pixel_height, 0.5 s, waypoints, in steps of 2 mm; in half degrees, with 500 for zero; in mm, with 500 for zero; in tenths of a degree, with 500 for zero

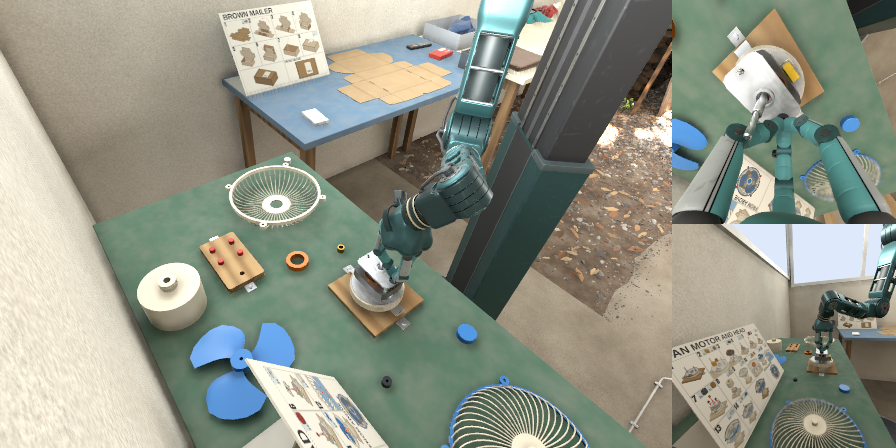R 149 575 467, 1 100 -1, 88 -1 -48, 0, tips 0 -7 152, 6 3 152, -6 3 152. Base. Camera 1479, 3 69 72, 100 -5 0

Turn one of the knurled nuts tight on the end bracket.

R394271452501473500511t500515491i480488486m521488486 B500500500
